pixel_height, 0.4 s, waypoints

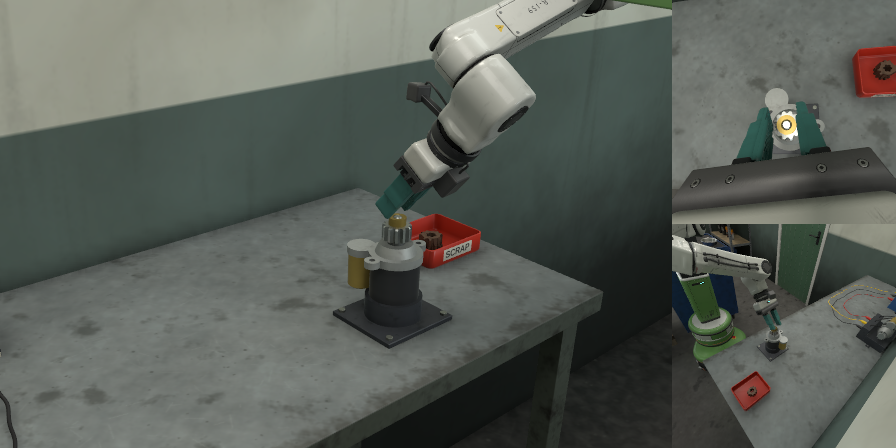R 92 423 1055, -46 78 42, 67 0 74, 31. Camera 606, 1 40 92, 100 -2 0

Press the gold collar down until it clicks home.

R395208172500500500500
